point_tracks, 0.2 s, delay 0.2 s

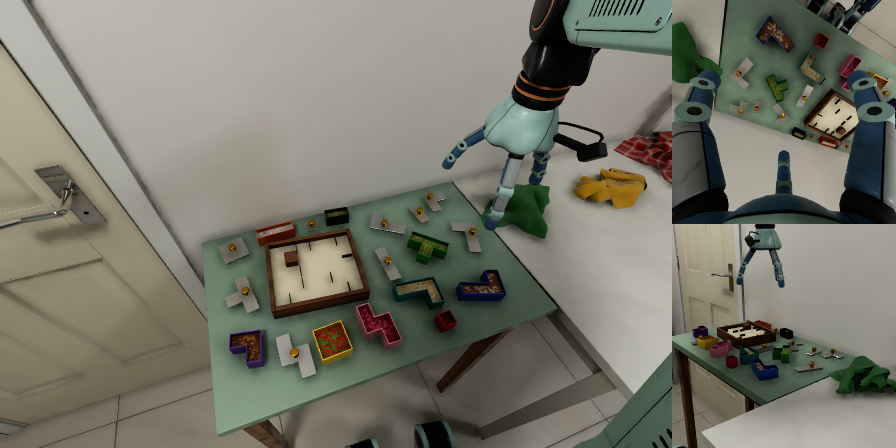R 254 -63 519, 0 65 76, -97 17 -15, 142, tips 0 -82 147, 71 41 147, -71 41 147. Base. Camera 638, 0 -65 -76
0: (523.6, 118.5, 0.428)
1: (534.3, 177.2, 0.531)
2: (444.6, 192.4, 0.507)
3: (0.000, -0.082, 0.147)
4: (0.071, 0.041, 0.147)
5: (-0.071, 0.041, 0.147)
base: (0.000, 0.000, 0.000)

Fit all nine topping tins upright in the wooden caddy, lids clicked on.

0: (522.8, 118.1, 0.430)
1: (530.6, 177.3, 0.532)
2: (447.7, 191.1, 0.510)
3: (0.000, -0.071, 0.147)
4: (0.062, 0.035, 0.147)
5: (-0.062, 0.035, 0.147)
